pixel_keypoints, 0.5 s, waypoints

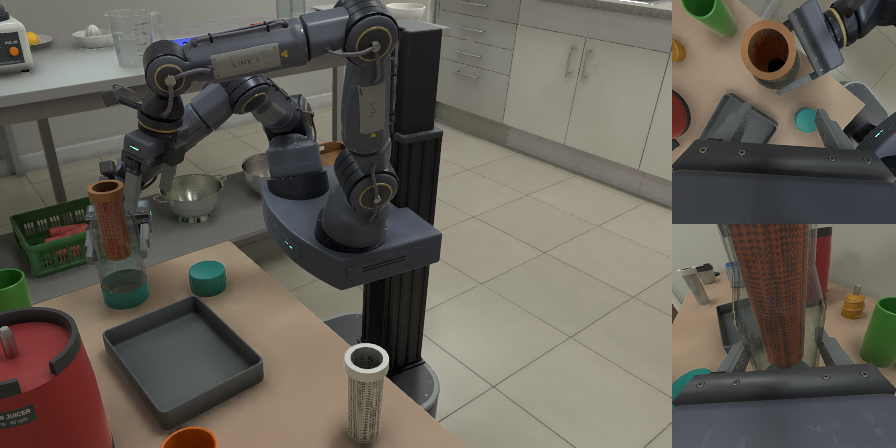R -387 52 1053, 23 64 -73, -97 11 -21, 79. L -315 -52 1004, -28 81 51, 36 -41 84, 83. Base. Camera 659, 1 -88 -48

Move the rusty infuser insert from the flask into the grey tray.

R285479499308538499256546501 L284311477285388480251423476 B500499500
